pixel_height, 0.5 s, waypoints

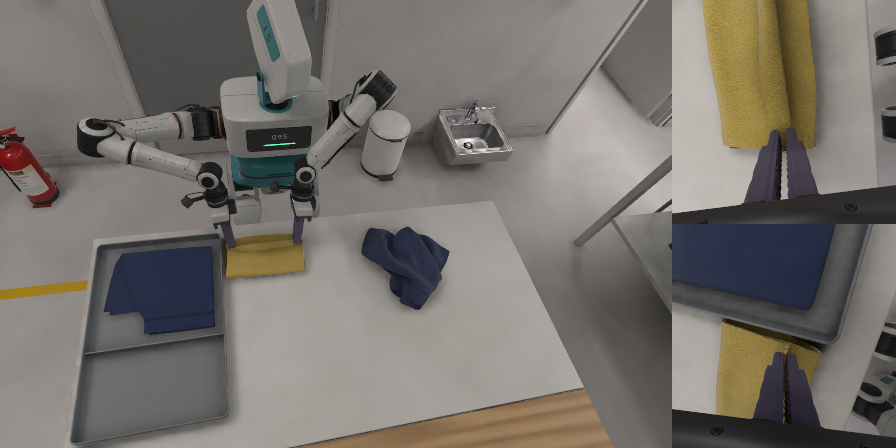R -212 1152 679, 17 95 -27, -20 30 93, 3. L -5 1152 712, -4 95 -31, -20 30 93, 7. Base. Camera 1194, 9 83 56, 99 -11 0

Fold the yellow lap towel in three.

R230242034500501500497 L296237034499500499498
